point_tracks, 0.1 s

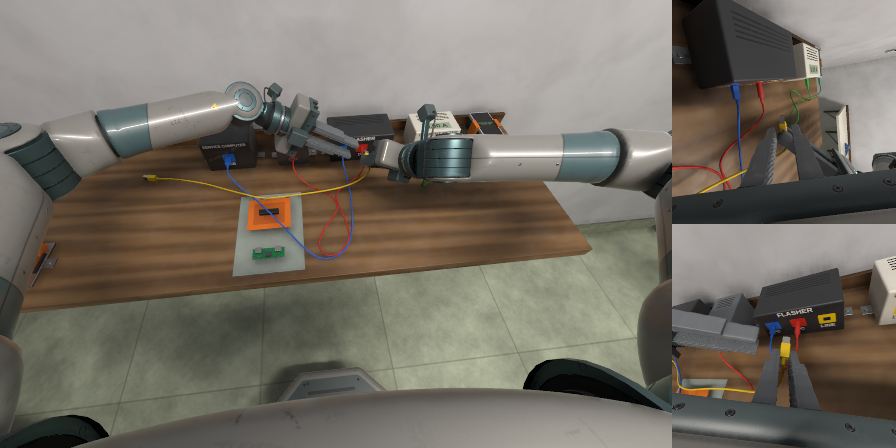R 81 -156 689, -40 -19 90, 89 17 43, 13. L 32 -185 675, 85 20 49, 51 -54 -67, 24. Base. Camera 566, 0 -57 -82
0: (396.1, 159.6, 0.581)
1: (361.8, 158.8, 0.682)
2: (372.9, 162.3, 0.696)
10: (303.8, 129.5, 0.616)
11: (353.2, 140.7, 0.660)
12: (343.5, 153.6, 0.690)
base: (0.000, 0.000, 0.000)

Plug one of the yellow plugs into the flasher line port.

0: (396.8, 158.1, 0.595)
1: (369.0, 159.5, 0.704)
2: (376.1, 160.9, 0.711)
10: (294.9, 130.3, 0.567)
11: (346.2, 141.6, 0.624)
12: (335.1, 154.7, 0.652)
